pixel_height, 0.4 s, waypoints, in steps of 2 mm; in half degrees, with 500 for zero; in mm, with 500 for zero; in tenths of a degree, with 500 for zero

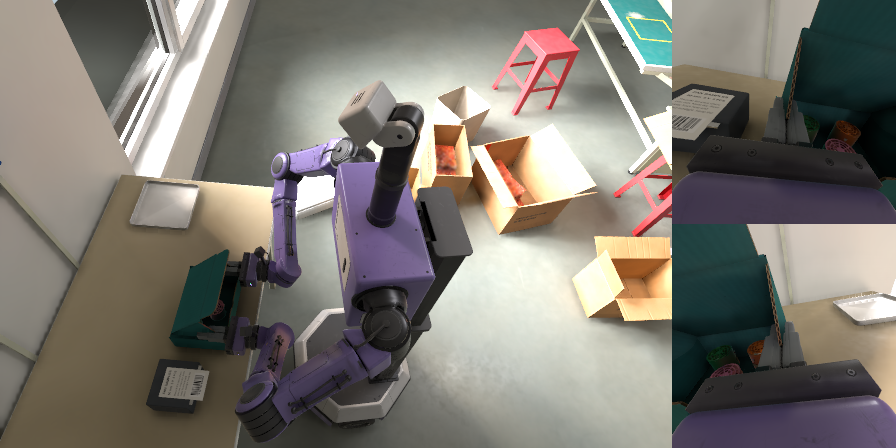R -275 1155 615, -100 0 4, 4 -1 100, 6. L -285 1156 410, -100 0 6, 6 1 100, 6. Base. Camera 2061, 6 82 57, 100 -7 0

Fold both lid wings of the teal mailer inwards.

R217267453500500500511 L202332453500500500494 B500500500
